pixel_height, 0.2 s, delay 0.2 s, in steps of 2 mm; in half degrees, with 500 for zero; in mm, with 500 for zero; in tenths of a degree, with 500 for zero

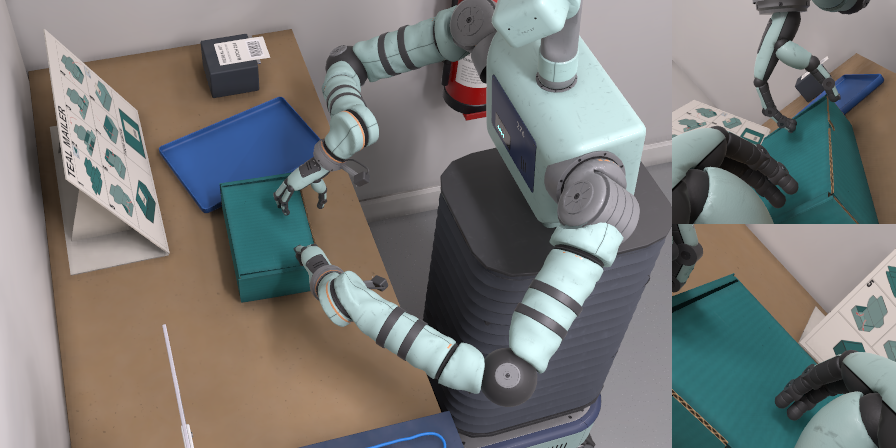R -35 1404 1220, 0 100 -1, -98 0 -20, 54, tips 13 7 105, 18 72 106, 4 73 106. L -13 1414 1075, -9 91 40, 51 38 -77, 32, tips 12 -17 105, 18 -62 105, 3 -62 106. Base. Camera 2307, 2 77 64, 100 -2 0

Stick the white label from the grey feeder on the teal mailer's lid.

R299169455500500504478t500508500i500491500m500491500 L299255458484482492517t500509500i500491500m500493500 B500500500
